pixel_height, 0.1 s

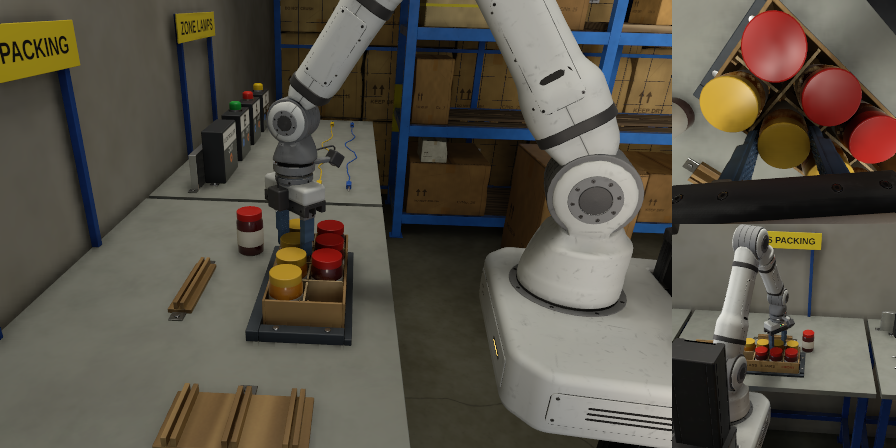R -64 394 796, -1 100 0, 68 1 -73, 53. Base. Camera 479, 1 41 91, 100 -2 0

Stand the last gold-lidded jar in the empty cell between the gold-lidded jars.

R294243084500500500515 B500500500
